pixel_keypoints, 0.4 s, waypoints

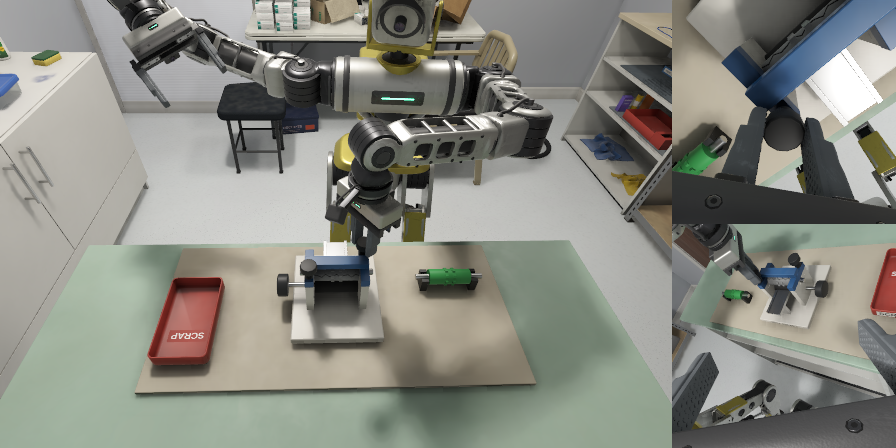R -260 -257 692, 59 80 -1, -79 58 -18, 110. L 51 35 693, -2 71 70, -61 -57 56, 28. Camera 1498, 2 -71 -71

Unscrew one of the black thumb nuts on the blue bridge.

R318209500 L532452501522528482533527521
